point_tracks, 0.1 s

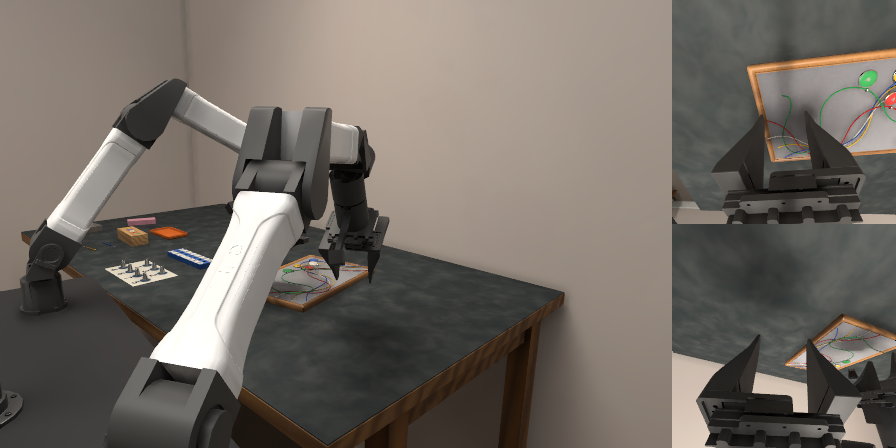R 31 93 886, 13 77 62, -96 -6 28, 60. L -161 95 1065, 3 98 21, 55 -19 81, 52. Camera 394, 1 -97 -23
0: (344.2, 223.5, 0.812)
1: (373.7, 276.3, 0.875)
2: (331.4, 272.5, 0.897)
10: (257.8, 212.4, 1.040)
11: (272.2, 262.0, 1.094)
12: (250.0, 270.8, 1.036)

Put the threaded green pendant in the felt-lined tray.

0: (344.2, 223.7, 0.811)
1: (373.7, 276.4, 0.875)
2: (331.3, 272.5, 0.897)
10: (248.7, 199.2, 1.036)
11: (263.8, 247.5, 1.101)
12: (245.2, 258.7, 1.029)
